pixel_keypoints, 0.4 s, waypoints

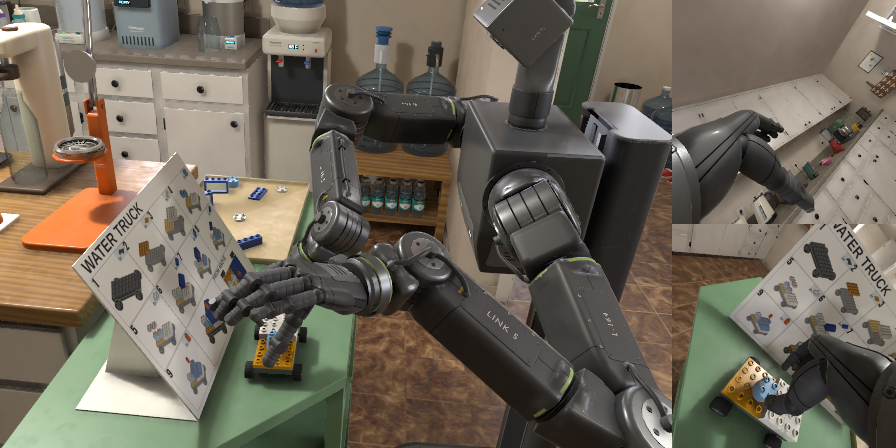R -99 160 956, -5 87 50, -100 -6 1, 24, tips 13 14 105, 12 65 105, 6 36 62, -9 34 55, -19 34 49. L -83 103 549, -71 66 -24, 36 63 68, 81, tips 13 10 103, 18 -89 104, 3 -90 105, -11 -90 102, -24 -88 86. Base. Camera 690, 4 -88 -47

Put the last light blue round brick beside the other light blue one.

R436478632450565623424561626t500498500i501502500m500500499r500500499l500500500 L502534500t500500500i500500500m500500500r500500500 B500500500
